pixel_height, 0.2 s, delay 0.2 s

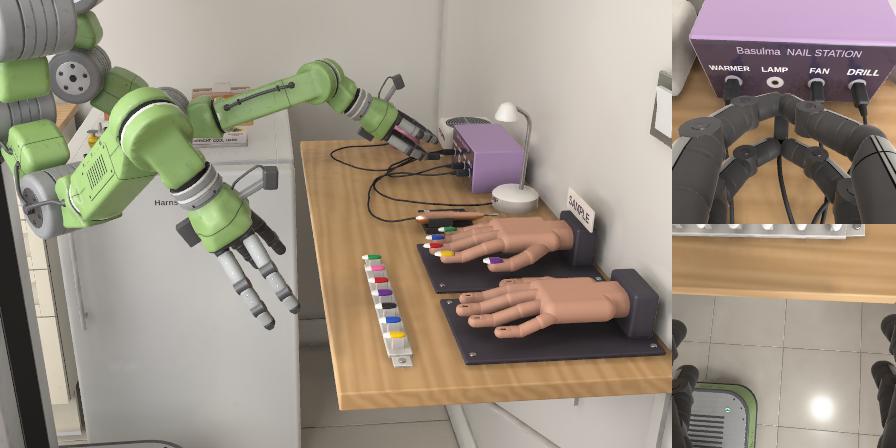R -82 490 934, 51 85 13, 17 5 -98, 126, tips 18 -74 147, 18 74 147, -18 74 147, -18 -74 147. L 180 513 1552, 84 54 7, 9 0 -100, 0, tips 18 2 145, 18 -7 147, -18 -9 147, -18 5 147. Base. Camera 578, 0 40 92, 100 0 0

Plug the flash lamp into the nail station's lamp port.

R271280088 L432149055500500500500t500462467i500554443m500555445r500447444 B500500500
